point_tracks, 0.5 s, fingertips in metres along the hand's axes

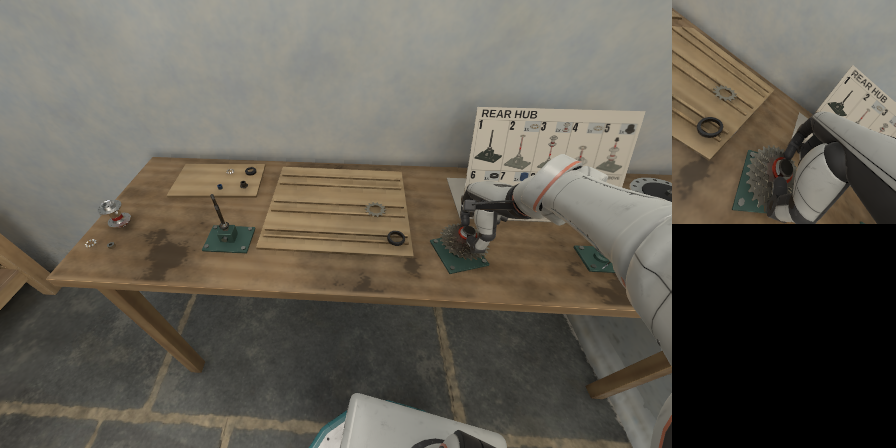R 320 25 708, 0 68 74, 7 -73 67, 21, tips 24 36 155, 24 93 157, 9 64 89, -14 60 80, -31 59 73. Base. Camera 604, 0 -69 -72
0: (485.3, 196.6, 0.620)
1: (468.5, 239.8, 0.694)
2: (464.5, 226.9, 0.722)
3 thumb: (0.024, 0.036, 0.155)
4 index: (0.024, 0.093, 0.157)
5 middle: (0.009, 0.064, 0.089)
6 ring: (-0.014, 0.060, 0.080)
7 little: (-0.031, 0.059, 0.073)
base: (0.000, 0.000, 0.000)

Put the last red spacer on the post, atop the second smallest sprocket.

0: (485.3, 196.6, 0.619)
1: (468.7, 240.4, 0.693)
2: (464.3, 226.4, 0.723)
3 thumb: (0.024, 0.033, 0.155)
4 index: (0.024, 0.096, 0.157)
6 ring: (-0.014, 0.059, 0.080)
7 little: (-0.030, 0.059, 0.073)
